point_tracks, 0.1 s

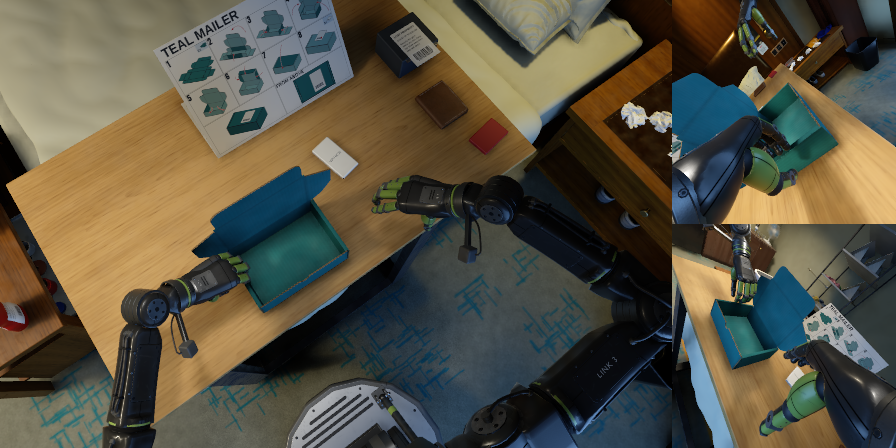R 134 -15 986, -18 25 95, -93 -35 -9, 96, tips 15 -10 124, 21 103 125, 3 104 125, -13 105 122, -28 103 103. L -221 131 1052, 11 14 98, -83 56 1, 30, tips 15 -25 124, 21 -69 125, 4 -69 126, -13 -70 121, -27 -72 109. Base. Camera 1125, 1 -30 -95
0: (422.4, 197.9, 0.871)
1: (427.7, 225.7, 0.991)
2: (374.9, 205.3, 0.981)
3: (0.015, -0.010, 0.124)
4: (0.021, 0.103, 0.125)
5: (0.003, 0.104, 0.125)
6: (-0.013, 0.105, 0.122)
7: (-0.028, 0.103, 0.103)
10: (212.9, 282.2, 0.934)
11: (223.2, 289.9, 1.052)
12: (242.3, 277.1, 1.051)
13: (0.015, -0.025, 0.124)
14: (0.021, -0.069, 0.125)
15: (0.004, -0.069, 0.126)
16: (-0.013, -0.070, 0.121)
17: (-0.027, -0.072, 0.109)
base: (0.000, 0.000, 0.000)

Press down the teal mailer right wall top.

0: (422.2, 197.5, 0.872)
1: (427.4, 225.4, 0.991)
2: (374.9, 205.1, 0.981)
3: (0.016, -0.011, 0.124)
4: (0.021, 0.104, 0.125)
5: (0.004, 0.104, 0.125)
7: (-0.028, 0.103, 0.102)
10: (214.1, 283.0, 0.942)
11: (223.6, 291.1, 1.060)
12: (242.7, 278.4, 1.060)
